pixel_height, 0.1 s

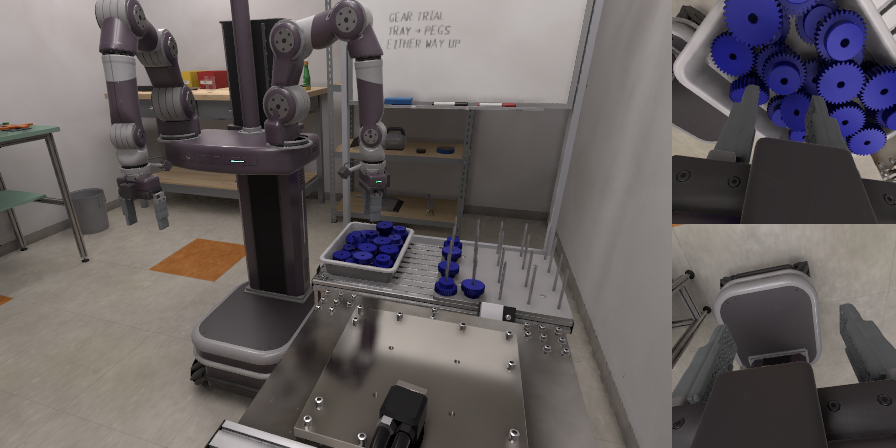R -505 393 974, 0 100 0, -94 0 33, 94. L 94 415 1057, 0 100 0, 26 0 -97, 43. Base. Camera 524, -1 39 92, 100 2 0

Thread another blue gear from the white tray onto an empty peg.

R146221131 L371222081500500500500 B500500500
